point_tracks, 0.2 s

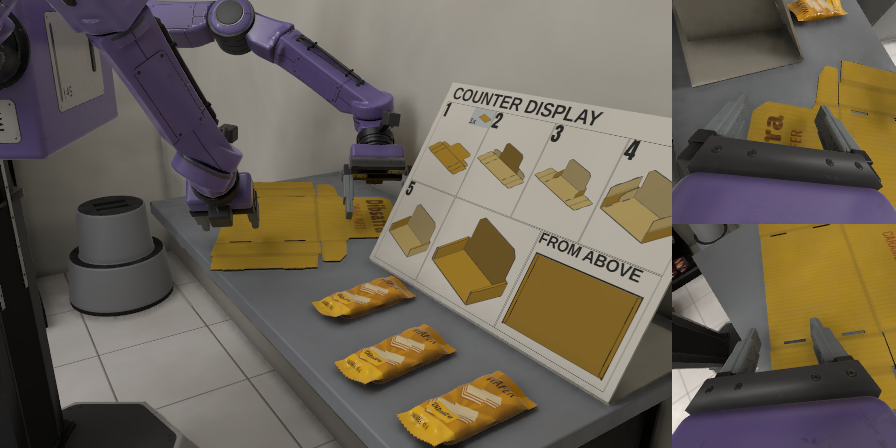R -175 -7 988, -2 38 93, 100 -6 4, 70. L 75 -24 1033, 2 90 -44, -100 -1 -6, 94. Base. Camera 386, 0 -94 -35
0: (217.3, 187.0, 0.876)
1: (202.0, 220.0, 0.986)
2: (256.6, 217.0, 0.989)
10: (375.0, 150.9, 1.086)
11: (345.6, 208.9, 1.029)
12: (411.0, 209.7, 1.037)
base: (0.000, 0.000, 0.000)

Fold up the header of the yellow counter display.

0: (219.4, 202.2, 0.884)
1: (204.0, 233.2, 0.993)
2: (258.2, 230.2, 0.996)
10: (375.8, 163.2, 1.092)
11: (346.6, 221.6, 1.035)
12: (411.6, 222.3, 1.043)
